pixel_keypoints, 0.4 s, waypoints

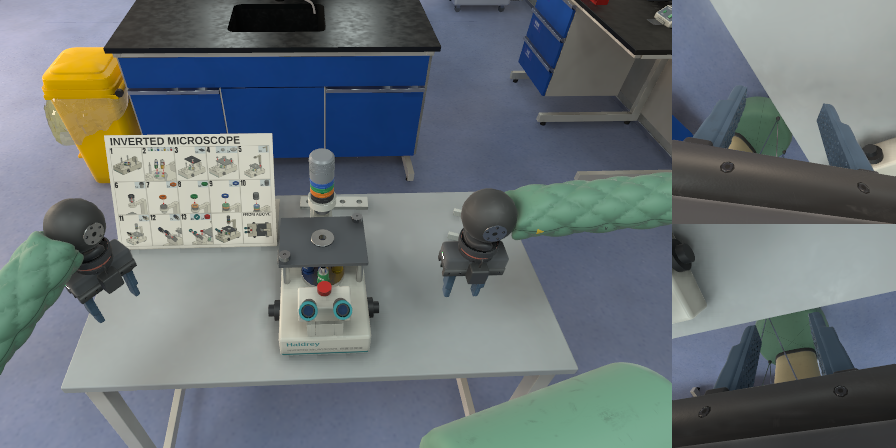R 245 128 920, -2 68 73, 100 -2 5, 46. L -420 150 897, -2 71 71, 61 -56 57, 67. Camera 950, 2 -71 -71

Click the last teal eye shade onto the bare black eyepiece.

R641538517611598512642597512 L259554500300594501261638500
